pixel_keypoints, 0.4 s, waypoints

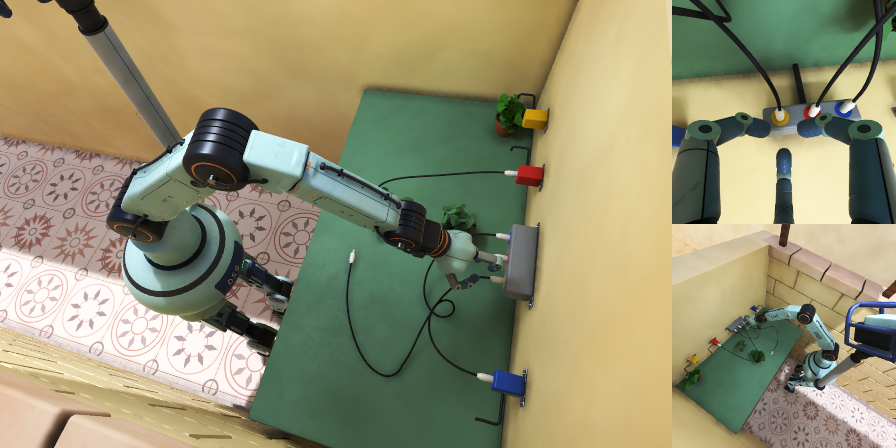R 323 99 874, 77 39 50, 51 -85 -14, 33, tips 0 -24 133, 21 12 133, -21 12 132. Base. Camera 1043, -15 -47 -87

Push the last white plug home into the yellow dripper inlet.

R615529462639573476651547478t500500500i500499500m500500500 B500500500
